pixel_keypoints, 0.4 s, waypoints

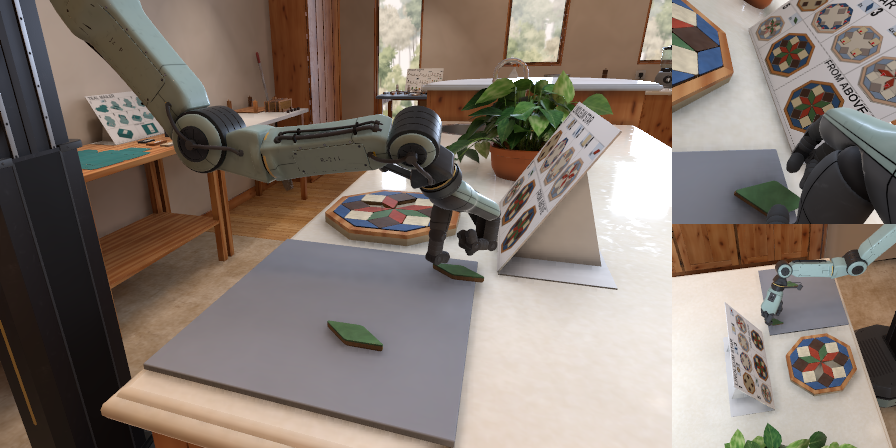R 215 63 778, 2 93 36, 87 -19 45, 25, tips 22 26 129, 22 87 131, 8 52 89, -13 48 79. Base. Camera 1297, -3 -93 -36

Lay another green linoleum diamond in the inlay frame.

R623477513611575515626566511t500502499i500497499m500501499r500500500 B500500500
